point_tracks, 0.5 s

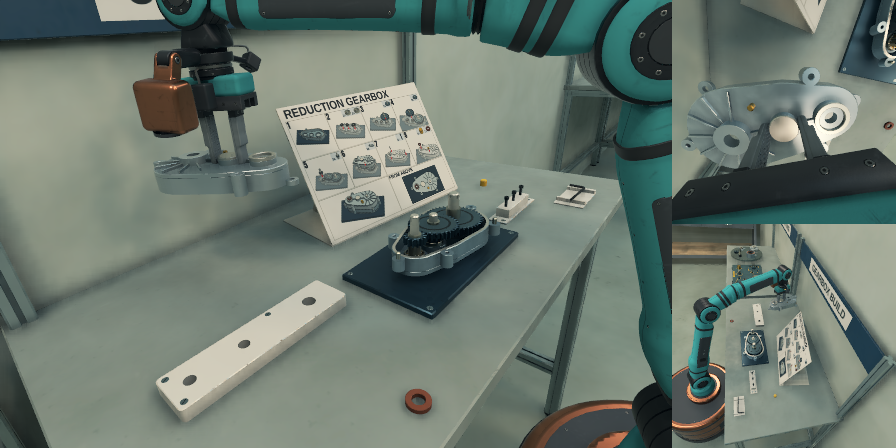R -172 -110 630, 8 90 42, 94 7 -33, 38. Camera 382, -8 -90 -42
0: (211.7, 75.2, 0.580)
1: (212.9, 154.2, 0.640)
2: (243.4, 154.5, 0.621)

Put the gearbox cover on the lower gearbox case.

0: (251.6, 45.0, 0.564)
1: (254.4, 127.8, 0.629)
2: (275.0, 129.8, 0.600)
